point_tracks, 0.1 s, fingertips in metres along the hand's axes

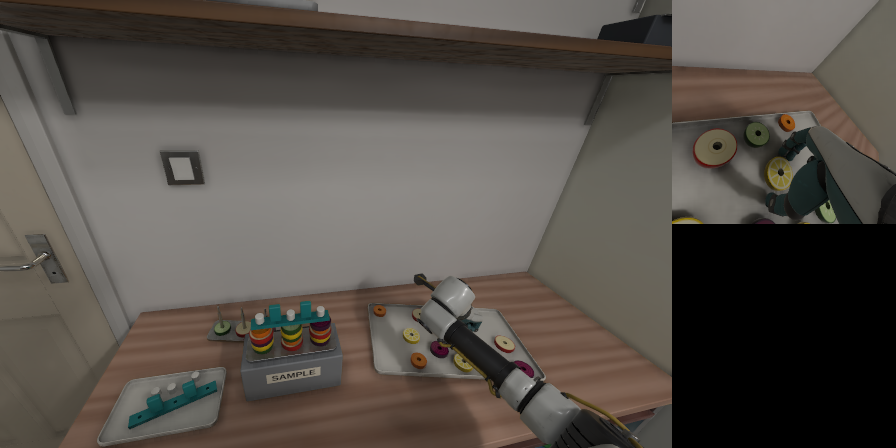R 335 308 760, -4 90 44, 79 -24 56, 54, tips 15 12 125, 24 81 126, 6 81 125, -10 40 66, -22 39 59. Base. Camera 622, 4 -90 -44
0: (462.0, 298.1, 0.708)
1: (444.3, 336.6, 0.740)
2: (458.5, 324.6, 0.781)
3 thumb: (0.015, 0.012, 0.125)
4 index: (0.024, 0.081, 0.126)
5 middle: (0.006, 0.081, 0.125)
6 ring: (-0.010, 0.040, 0.066)
7 little: (-0.022, 0.039, 0.059)
base: (0.000, 0.000, 0.000)

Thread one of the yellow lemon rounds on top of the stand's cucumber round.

0: (462.0, 298.6, 0.709)
1: (445.3, 336.2, 0.743)
2: (457.6, 325.8, 0.779)
3 thumb: (0.015, 0.017, 0.125)
4 index: (0.024, 0.077, 0.126)
5 middle: (0.006, 0.077, 0.125)
7 little: (-0.021, 0.039, 0.059)
